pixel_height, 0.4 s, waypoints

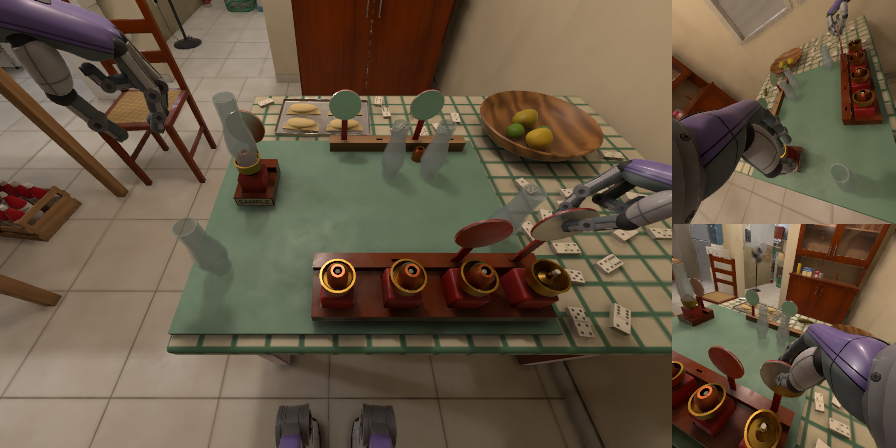R 333 284 202, -43 90 6, -10 -11 99, 0, tips 15 40 124, 24 54 125, 7 51 125, -10 43 56. L -239 174 263, 0 100 0, -82 0 -58, 24, tips 14 -27 124, 24 -66 125, 6 -66 125, -10 -40 66. Base. Head 0 56. Camera 478, 0 82 57, 100 0 0

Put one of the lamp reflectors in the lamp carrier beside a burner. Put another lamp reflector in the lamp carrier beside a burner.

R560228175497500500500t499511496i499496499m499493496r500499500 L134123304500500500501t500501501m500500500r500500500 B500500500 E500499
